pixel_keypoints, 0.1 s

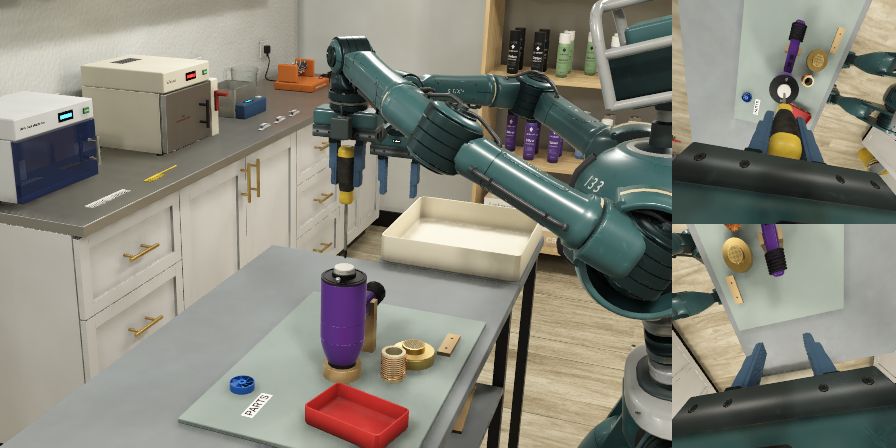R 126 -70 1737, -1 94 34, -93 -14 34, 52. L 18 -79 1468, -2 94 34, 94 13 -32, 29. Base. Camera 1622, 2 -94 -33

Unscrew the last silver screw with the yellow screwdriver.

R563361500 L513326505515430506506426505 B500500500
